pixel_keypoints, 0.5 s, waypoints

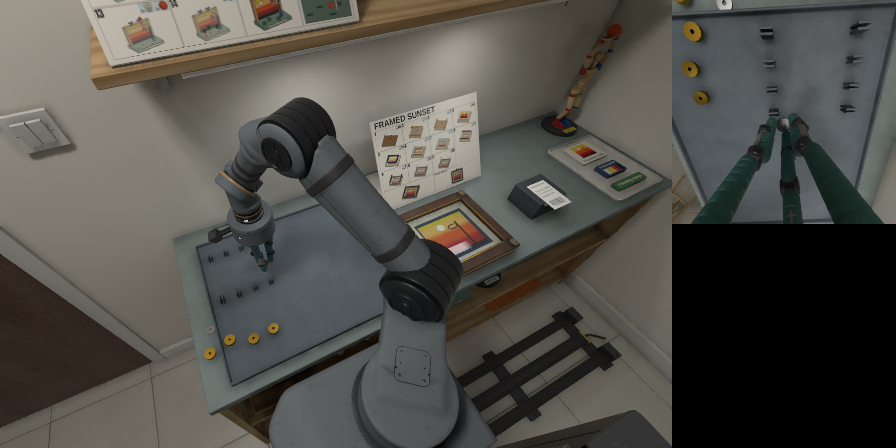R -195 101 875, -1 63 78, -91 -32 26, 22. Base. Head -26 50. Camera 823, 0 -64 -77

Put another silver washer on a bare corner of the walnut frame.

R492473571497517566486514560 B500500500 E500500
